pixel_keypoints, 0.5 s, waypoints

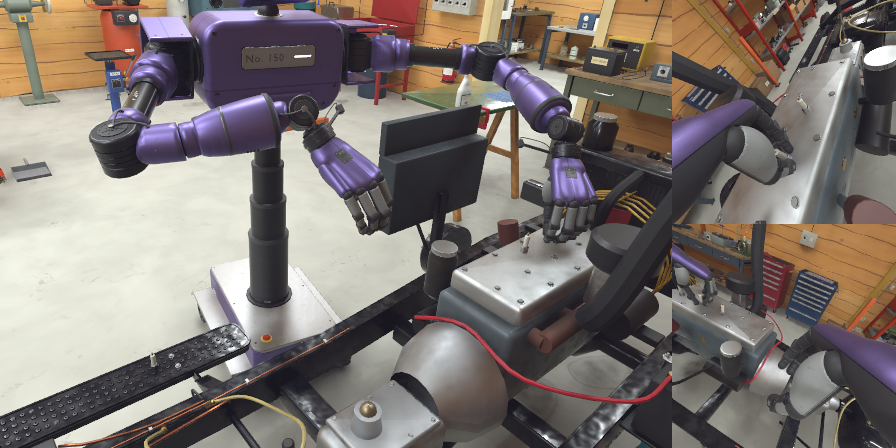R 91 -28 1450, 20 75 63, 69 34 -63, 66, tips 26 36 218, 37 128 220, 7 128 219, -22 129 212, -48 132 191. L 691 30 1659, -5 87 48, 3 -48 87, 14, tips 26 -62 217, 37 -102 219, 7 -102 219, -22 -98 213, -48 -101 191. Camera 1677, 5 -88 -47

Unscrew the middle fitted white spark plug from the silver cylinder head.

R524433500519475502543492498t500499500i500499500m500500500l500500500 L721463499709510495714514503t503477493i499511496m500507497r500500500l500500500
